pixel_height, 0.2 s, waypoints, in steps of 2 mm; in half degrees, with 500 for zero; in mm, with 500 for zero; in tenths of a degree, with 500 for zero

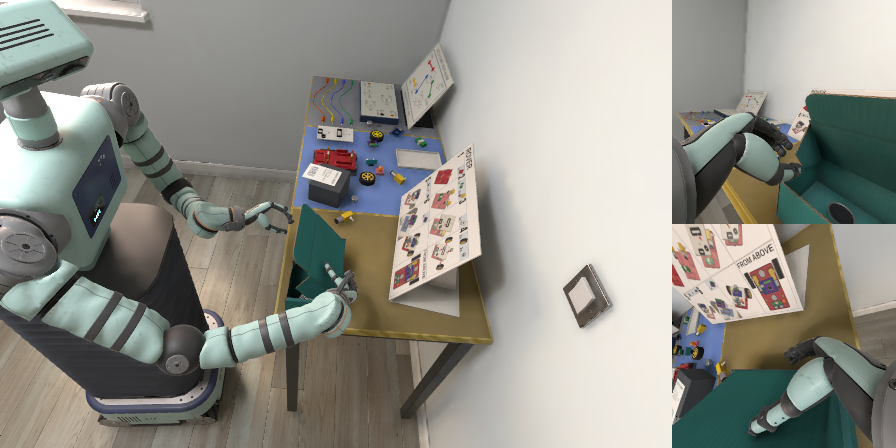R 80 789 535, -24 24 94, 69 72 -1, 81, tips 13 -11 103, 18 89 104, 4 89 106. L -65 751 659, 84 50 -22, -41 33 -85, 20, tips 12 -23 104, 17 -55 105, 3 -56 105. Base. Camera 1691, 7 74 67, 100 -9 0

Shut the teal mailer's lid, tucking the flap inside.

R339274451500500500500t499501500i500499501m500500500 L283224477515509493499t500500500i500500500m500500500 B500500500
